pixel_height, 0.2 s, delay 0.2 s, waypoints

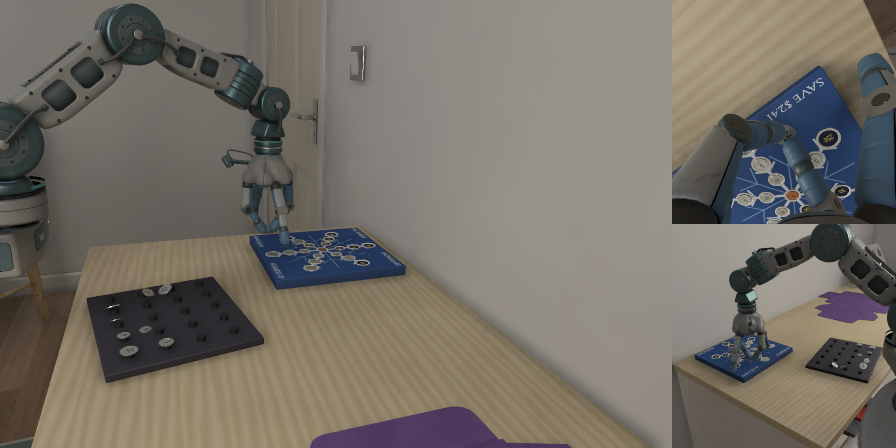R -139 338 1074, -1 100 -1, 88 1 47, 5, tips 0 -12 157, 97 0 156, 0 12 158, -97 0 156. Base. Camera 403, 1 29 96, 100 -3 0

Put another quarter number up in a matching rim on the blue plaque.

R284222058501500498495t500507496i500500500m500487493r500500500 B500500500
